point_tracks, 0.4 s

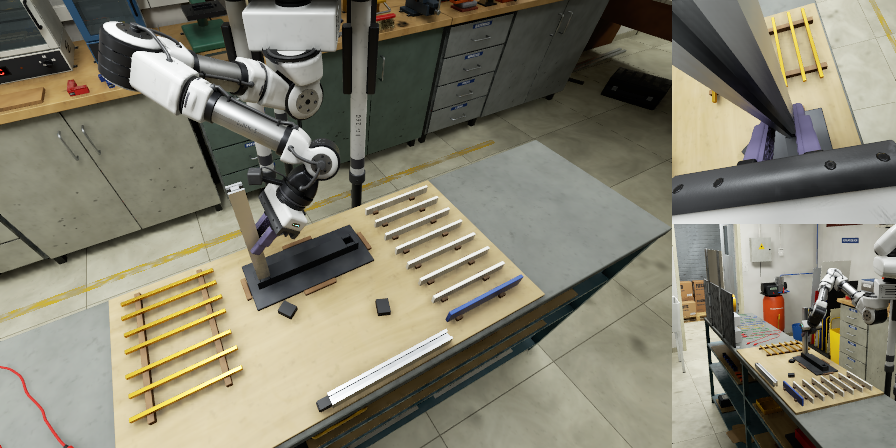R -164 40 679, -62 71 33, -44 -67 60, 22. Base. Camera 695, -2 -66 -75
0: (288.4, 199.5, 0.638)
1: (257.7, 249.7, 0.666)
2: (251.7, 235.3, 0.691)
base: (0.000, 0.000, 0.000)

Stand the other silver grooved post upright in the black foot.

0: (288.4, 199.4, 0.638)
1: (259.1, 252.8, 0.661)
2: (250.5, 232.2, 0.696)
